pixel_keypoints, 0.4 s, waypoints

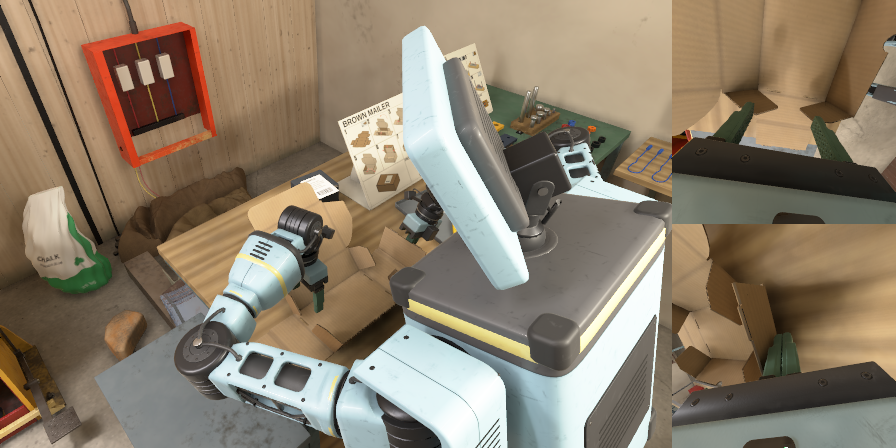R 184 78 1225, -40 79 46, 68 -8 73, 0. L -67 164 1043, 2 77 64, 62 49 -61, 80. Base. Camera 1760, -1 -77 -64

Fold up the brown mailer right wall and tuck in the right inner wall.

R588489500563543498569541503 L465550500482625501455589499 B500500500
